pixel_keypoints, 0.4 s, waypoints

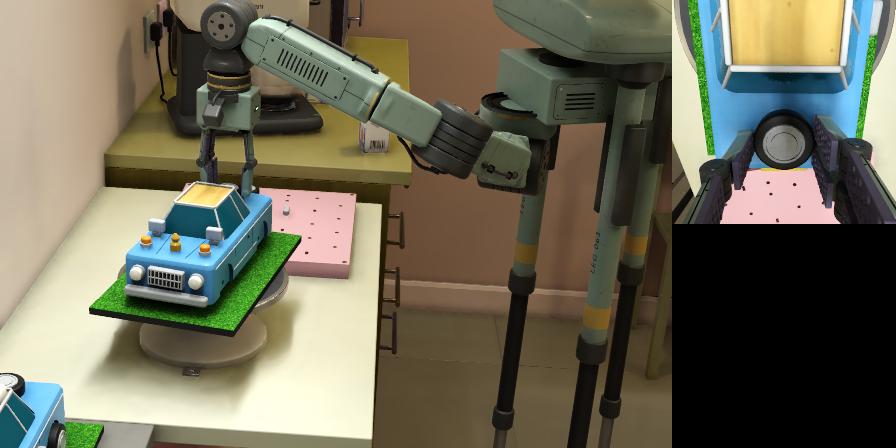R -164 -64 1699, -5 92 39, -97 -13 20, 46. Base. Camera 1662, 5 -92 -38

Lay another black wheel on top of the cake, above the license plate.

R392324500416442499367432501 B500500499
